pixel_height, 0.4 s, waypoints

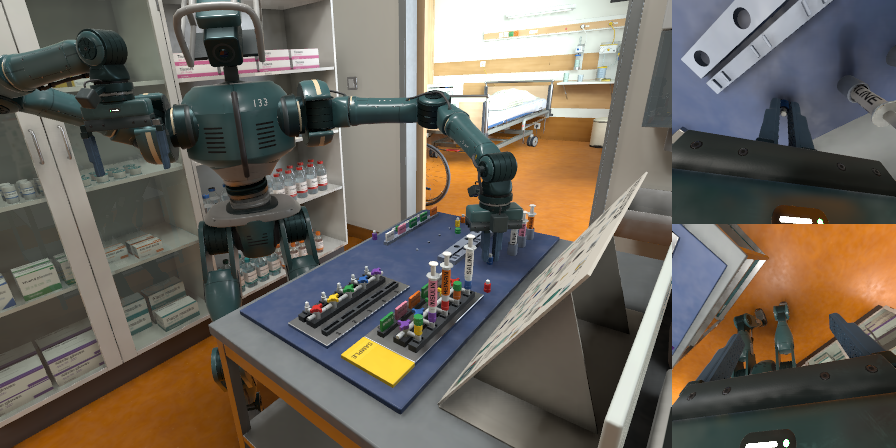R -405 153 755, 0 100 0, -97 0 -23, 110. L 327 432 823, 0 100 1, 100 0 -2, 12. Base. Camera 465, -3 37 93, 100 7 0

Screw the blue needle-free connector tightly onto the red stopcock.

R132165312 L486245061500493500497 B500500500
